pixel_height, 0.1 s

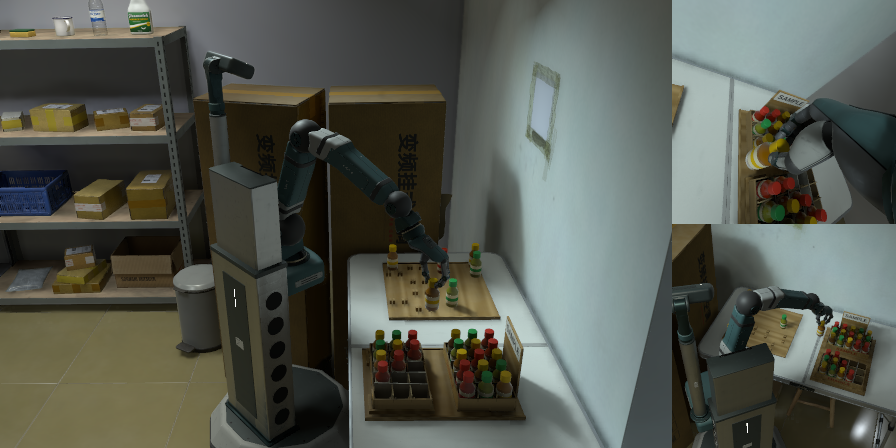R 259 834 1458, 0 100 1, 78 0 -62, 19, tips 15 30 124, 21 64 125, 4 64 125. Base. Camera 1063, -1 41 91, 100 2 0

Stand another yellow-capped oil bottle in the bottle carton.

R427290229499510501485t500509497i499495499m500496499 B500500500
